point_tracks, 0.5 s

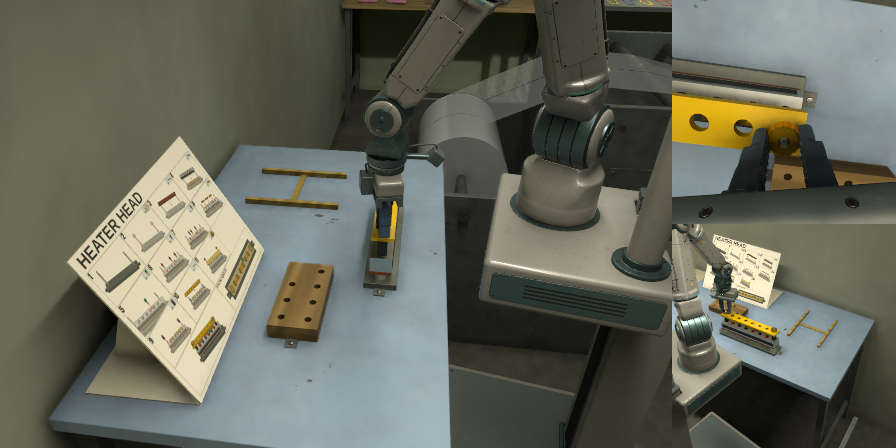R 88 4 1055, 0 84 54, 8 54 -84, 25. Base. Camera 702, -1 -84 -54
0: (384.9, 167.8, 0.990)
1: (380.3, 218.8, 1.073)
2: (383.9, 231.7, 1.036)
base: (0.000, 0.000, 0.000)

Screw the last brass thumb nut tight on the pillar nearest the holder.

0: (385.3, 166.7, 0.989)
1: (380.1, 215.8, 1.079)
2: (384.8, 233.0, 1.029)
